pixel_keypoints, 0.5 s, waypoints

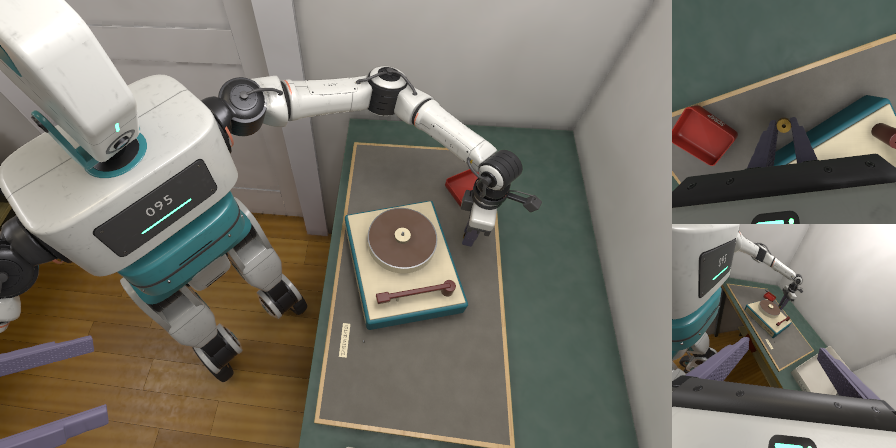R -328 205 544, 82 -13 56, 56 41 -72, 128. L 326 28 1002, 5 51 86, -30 83 -47, 25. Base. Camera 963, -6 -50 -86

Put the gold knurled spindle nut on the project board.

R141781500 L643489537630530540632521528 B500500500
